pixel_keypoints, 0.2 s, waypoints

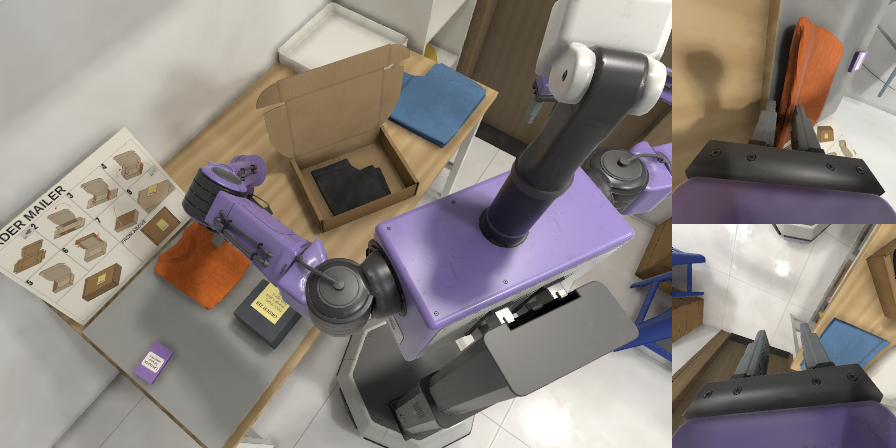R 493 -258 1047, 1 46 89, -100 -3 3, 45. L -306 40 1169, -41 83 38, -43 19 -88, 24. Base. Camera 1867, -1 -46 -89

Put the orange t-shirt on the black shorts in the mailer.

R725282499718339499690338500 L388460450369522457378517448 B500500500
